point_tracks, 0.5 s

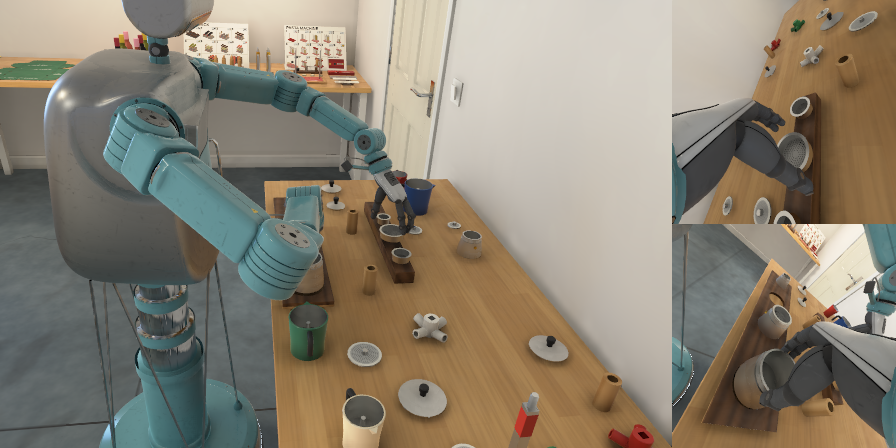R -70 78 1186, -5 88 48, 16 -47 87, 66, tips 15 6 125, 21 87 126, 4 87 126. L 142 -5 1359, -6 88 47, -70 -37 61, 93, tips 15 7 124, 21 -101 126, 4 -101 125. Base. Camera 1532, 5 -88 -48
0: (306.5, 210.8, 1.128)
1: (301.3, 266.1, 1.148)
2: (309.0, 246.8, 1.223)
3: (0.015, 0.006, 0.125)
4: (0.021, 0.087, 0.126)
5: (0.004, 0.087, 0.126)
10: (392.9, 180.0, 1.302)
11: (372.2, 213.6, 1.393)
12: (404.5, 229.0, 1.325)
13: (0.015, 0.007, 0.124)
14: (0.021, -0.101, 0.126)
15: (0.004, -0.101, 0.125)
base: (0.000, 0.000, 0.000)

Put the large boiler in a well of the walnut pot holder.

0: (306.3, 210.5, 1.128)
1: (301.8, 264.1, 1.155)
2: (308.2, 248.2, 1.217)
3: (0.015, 0.016, 0.125)
4: (0.021, 0.081, 0.126)
5: (0.004, 0.083, 0.125)
10: (397.3, 180.7, 1.305)
11: (376.2, 214.0, 1.396)
12: (409.1, 229.4, 1.328)
14: (0.021, -0.102, 0.126)
